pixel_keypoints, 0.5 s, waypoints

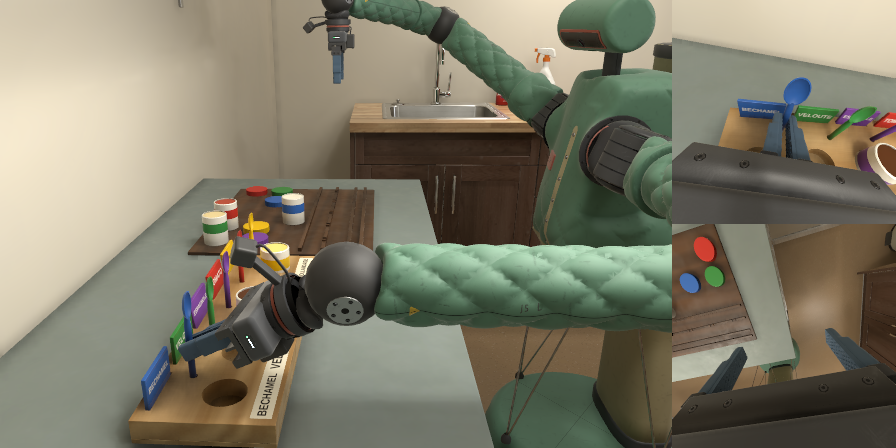R 7 -410 1555, 2 94 34, 7 -34 94, 110. L -168 145 658, -86 39 33, 21 -33 92, 7. Base. Camera 429, -1 -94 -34

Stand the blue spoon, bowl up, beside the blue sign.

R501212500 L441634502362678497355691507 B500500500
